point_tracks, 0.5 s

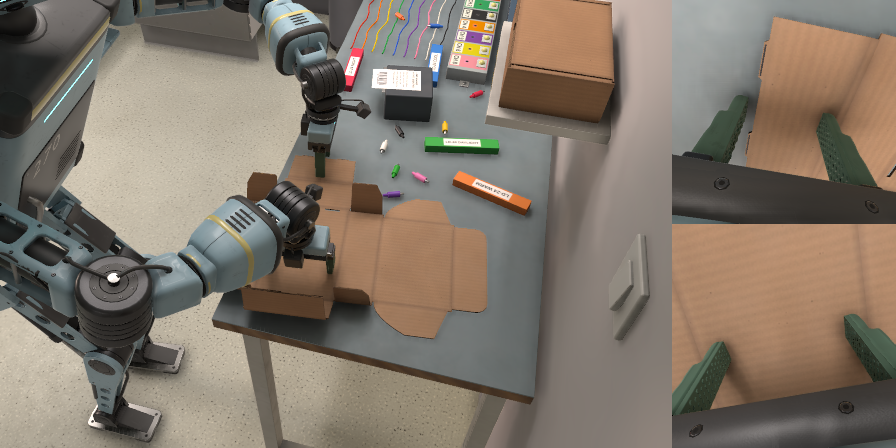R -66 75 1190, 3 47 88, 99 11 -9, 100. L -29 -138 1381, -1 70 71, -14 71 -69, 61. Base. Camera 1760, 0 -66 -75
0: (294.9, 233.4, 1.085)
1: (269.5, 258.9, 1.196)
2: (331.6, 266.2, 1.185)
10: (322.0, 115.6, 1.295)
11: (319.0, 172.4, 1.352)
12: (324.8, 148.9, 1.409)
base: (0.000, 0.000, 0.000)

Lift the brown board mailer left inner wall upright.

0: (295.2, 238.6, 1.096)
1: (270.1, 263.4, 1.207)
2: (331.5, 270.7, 1.196)
10: (321.9, 120.0, 1.286)
11: (318.6, 177.1, 1.343)
12: (324.5, 154.1, 1.399)
